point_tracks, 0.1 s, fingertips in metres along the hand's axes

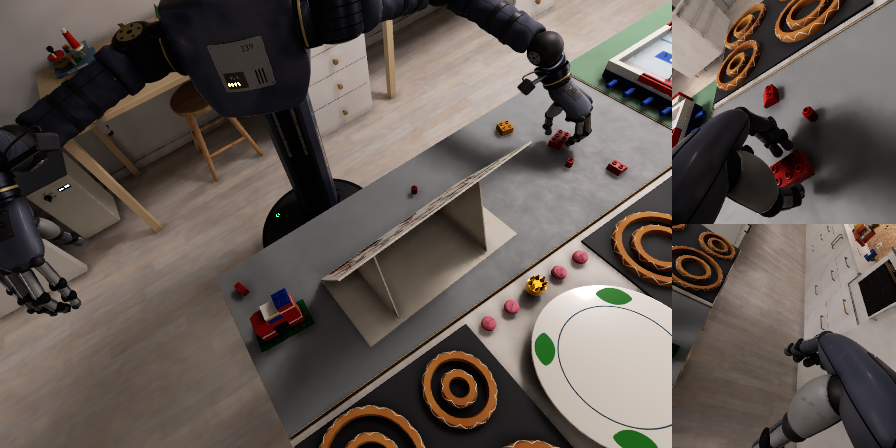R -416 74 598, 17 53 83, 29 78 -56, 96, tips 15 -12 123, 21 106 124, 4 106 125, -13 107 122, -28 104 102. L 566 -225 954, 17 53 83, -71 -52 48, 39, tips 15 -19 124, 24 -74 125, 6 -74 125, -10 -40 66, -21 -39 60. Base. Camera 796, -17 -54 -83
0: (4.6, 230.3, 0.499)
1: (76.0, 240.3, 0.630)
2: (68.4, 302.3, 0.565)
3 thumb: (0.015, -0.012, 0.123)
4 index: (0.021, 0.106, 0.124)
5 middle: (0.004, 0.106, 0.125)
6 ring: (-0.013, 0.107, 0.122)
7 little: (-0.028, 0.104, 0.102)
10: (576.0, 95.5, 0.855)
11: (547.5, 129.5, 0.968)
12: (570.9, 138.9, 0.940)
13 thumb: (0.015, -0.019, 0.124)
14 index: (0.024, -0.074, 0.125)
15 middle: (0.006, -0.074, 0.125)
16 ring: (-0.010, -0.040, 0.066)
17 little: (-0.021, -0.039, 0.060)
base: (0.000, 0.000, 0.000)

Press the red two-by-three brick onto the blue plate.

0: (4.5, 230.2, 0.498)
1: (75.9, 240.2, 0.630)
2: (68.3, 302.3, 0.565)
10: (574.9, 98.3, 0.861)
11: (548.2, 132.4, 0.973)
12: (568.3, 140.6, 0.948)
13 thumb: (0.015, -0.023, 0.124)
14 index: (0.024, -0.069, 0.125)
15 middle: (0.006, -0.069, 0.125)
17 little: (-0.020, -0.039, 0.060)
